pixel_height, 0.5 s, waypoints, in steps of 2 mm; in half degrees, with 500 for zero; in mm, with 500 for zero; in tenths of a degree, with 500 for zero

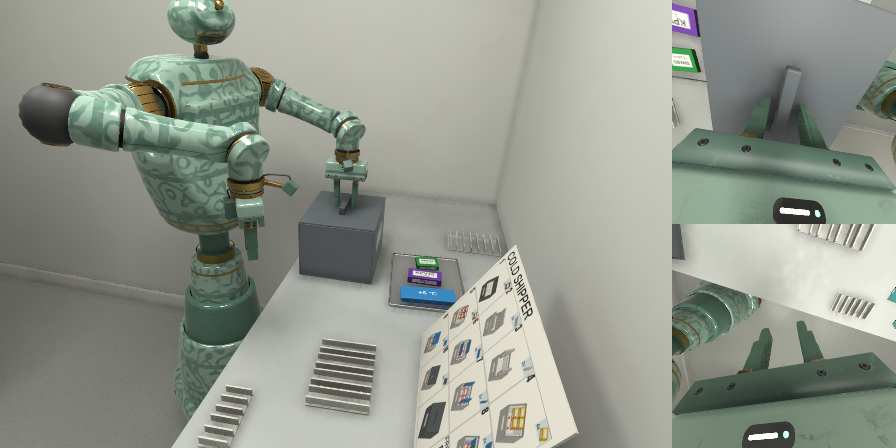R -164 407 719, 0 100 0, 29 0 -96, 36. L 36 447 1074, 0 100 0, -97 0 22, 38. Base. Camera 1498, 1 44 90, 100 -2 0

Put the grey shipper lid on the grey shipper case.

R250248545 L349183544502500500508 B500500500
